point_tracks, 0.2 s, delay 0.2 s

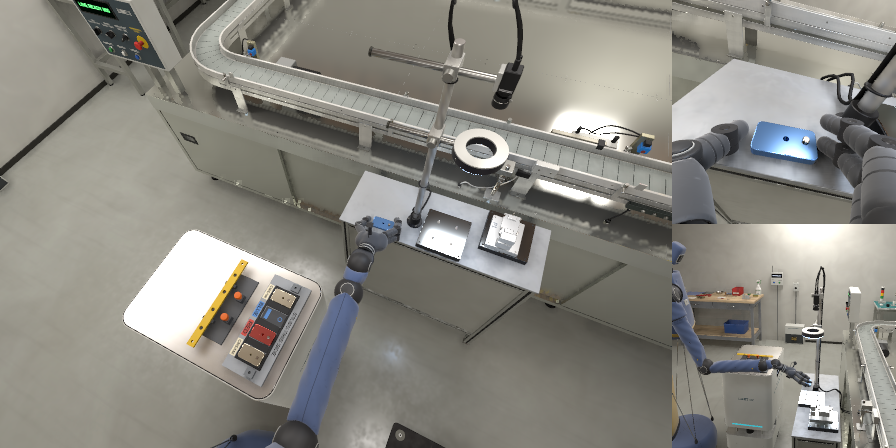R 172 -7 1289, 37 -51 78, 93 18 -33, 85, tips 0 -55 176, 15 53 178, -15 53 178. Base. Camera 1111, -7 -50 -86
0: (371.4, 238.6, 1.196)
1: (367.3, 218.7, 1.307)
2: (394.5, 223.8, 1.272)
3: (0.000, -0.055, 0.176)
4: (0.015, 0.053, 0.178)
5: (-0.015, 0.053, 0.178)
base: (0.000, 0.000, 0.000)

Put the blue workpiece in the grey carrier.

0: (371.3, 238.8, 1.198)
1: (367.3, 218.9, 1.308)
2: (394.5, 224.0, 1.274)
5: (-0.015, 0.054, 0.178)
